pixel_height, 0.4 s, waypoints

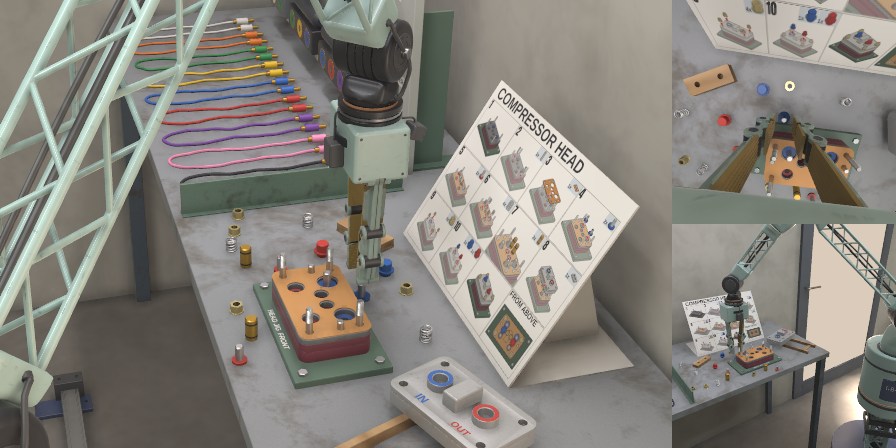R 62 863 1376, 0 100 0, 29 0 -96, 34. Base. Camera 930, 1 50 86, 100 -3 0

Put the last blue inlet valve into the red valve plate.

R361275040 B500500500
